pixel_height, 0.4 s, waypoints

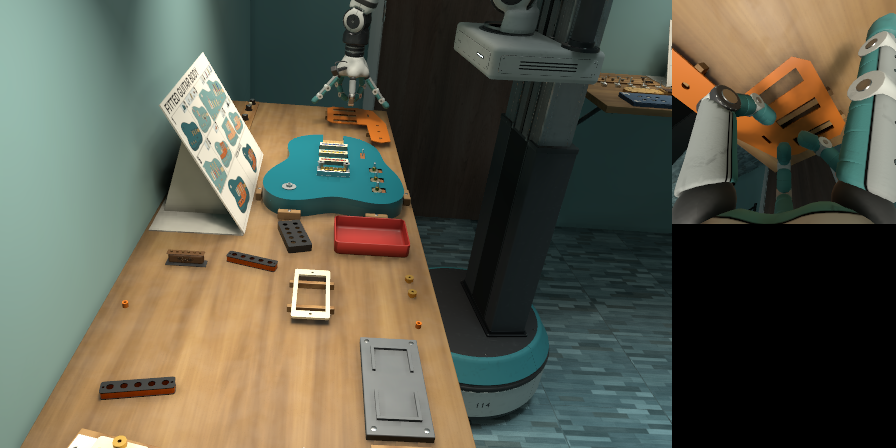R 83 536 1741, 0 100 0, -1 0 100, 36, tips 0 -28 131, 111 -36 131, 15 20 131, -15 20 131, -110 -36 132. Base. Camera 600, 4 49 87, 100 -7 0

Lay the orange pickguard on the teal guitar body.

R349105056500500500504t500500502i502499498m501503501r498502502l497499497 B500500500
